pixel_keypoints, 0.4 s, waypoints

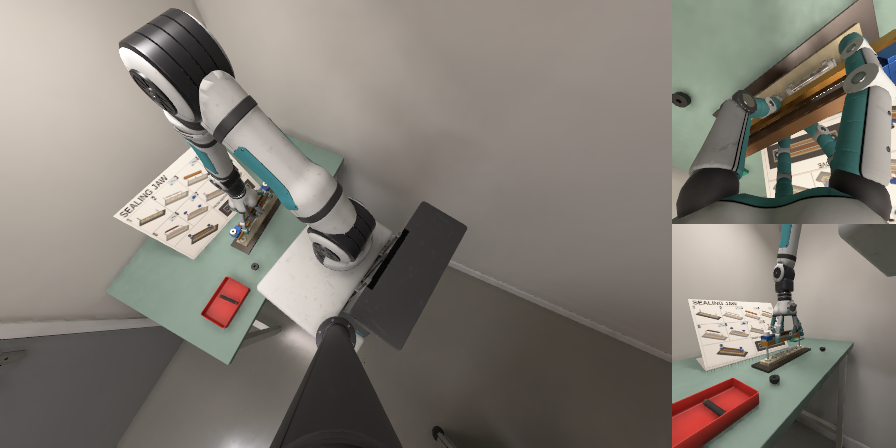R -337 -55 911, 0 36 93, -91 -40 15, 38, tips 0 -20 146, 89 -29 145, 17 25 146, -18 25 146, -89 -29 145. Base. Camera 927, 0 -36 -93

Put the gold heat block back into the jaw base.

R405457504422481505413475503t500531478i500500500m494471485r506474487l500500500 B500500500
